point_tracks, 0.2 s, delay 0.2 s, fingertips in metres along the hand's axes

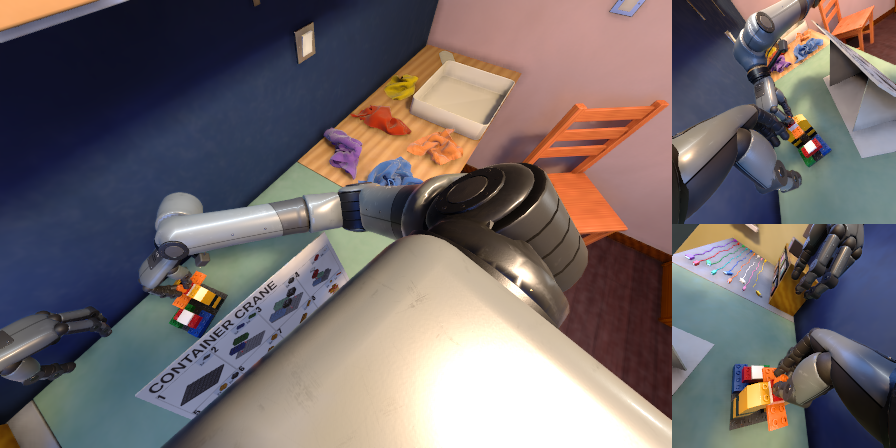R -377 155 583, -1 58 82, -82 46 -34, 6, tips 16 33 123, 24 55 125, 6 56 124, -14 43 56. L -455 222 435, 3 51 86, -44 78 -45, 50, tips 17 -13 124, 27 -80 124, 6 -80 125, -13 -40 67. Base. Camera 737, 0 -51 -86
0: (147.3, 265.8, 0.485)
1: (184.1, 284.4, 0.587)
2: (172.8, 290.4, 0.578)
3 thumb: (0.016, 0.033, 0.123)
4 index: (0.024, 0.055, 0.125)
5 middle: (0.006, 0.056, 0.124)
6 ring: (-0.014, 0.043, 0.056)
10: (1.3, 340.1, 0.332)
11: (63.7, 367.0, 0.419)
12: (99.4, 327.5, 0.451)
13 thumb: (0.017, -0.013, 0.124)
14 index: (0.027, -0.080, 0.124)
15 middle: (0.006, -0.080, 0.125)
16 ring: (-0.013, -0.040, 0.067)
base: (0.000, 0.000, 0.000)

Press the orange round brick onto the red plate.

0: (148.2, 264.6, 0.486)
1: (183.4, 284.1, 0.587)
2: (174.8, 288.7, 0.581)
3 thumb: (0.018, 0.049, 0.118)
4 index: (0.023, 0.043, 0.121)
5 middle: (0.006, 0.050, 0.122)
6 ring: (-0.013, 0.043, 0.056)
10: (1.2, 340.2, 0.332)
11: (63.7, 367.1, 0.419)
12: (99.4, 327.6, 0.451)
13 thumb: (0.017, -0.013, 0.123)
16 ring: (-0.013, -0.040, 0.066)
base: (0.000, 0.000, 0.001)
